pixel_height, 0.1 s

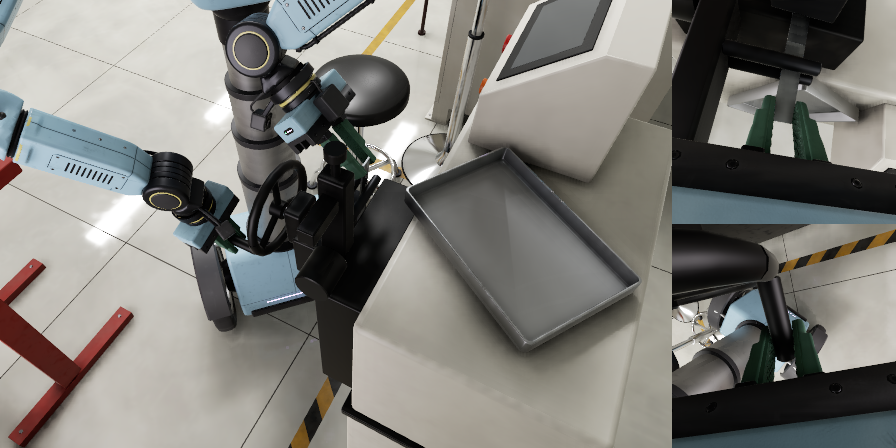R -202 780 534, 30 95 12, -46 25 -85, 18. L 26 530 493, 64 69 -35, 48 1 88, 19. Camera 964, -1 81 59, 100 2 0

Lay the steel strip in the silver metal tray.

R234240185500501500494 L361142474500500499481
